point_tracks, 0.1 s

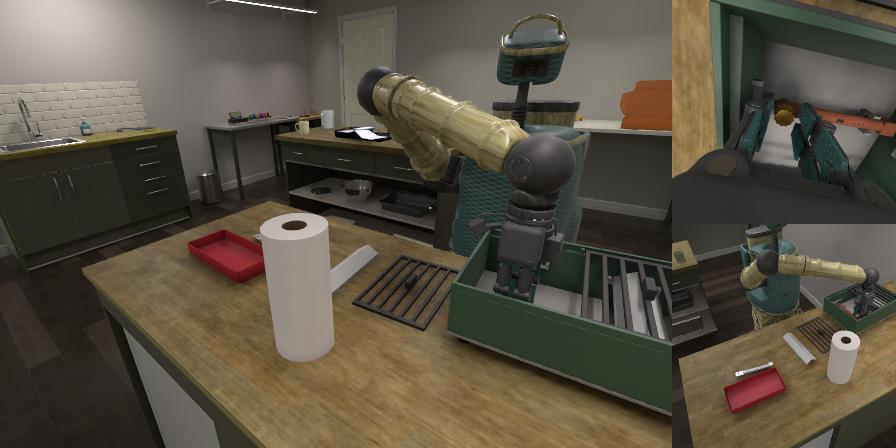R 302 128 583, 4 92 39, 65 -32 69, 34. Camera 453, -4 -92 -39
0: (524.9, 234.3, 0.536)
1: (507.9, 306.0, 0.565)
2: (517.2, 291.0, 0.602)

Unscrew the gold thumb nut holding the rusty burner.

0: (525.0, 234.3, 0.536)
1: (511.0, 301.1, 0.576)
2: (514.5, 295.6, 0.590)
